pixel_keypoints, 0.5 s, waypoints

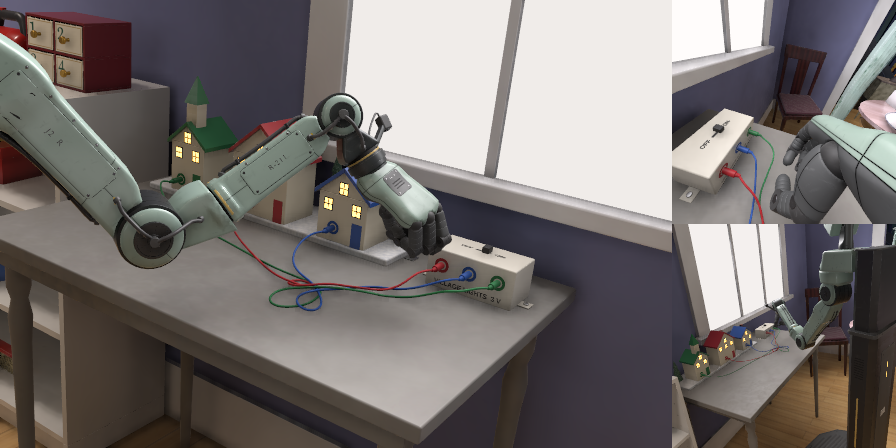R 134 42 1310, 12 79 60, 75 32 -57, 7, tips 22 38 128, 24 75 131, 8 52 89, -14 48 79. Base. Camera 1347, 9 -94 -33

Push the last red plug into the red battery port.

R561441465561528466572535467t500500500i500500500m500500500r500500500 B500500500
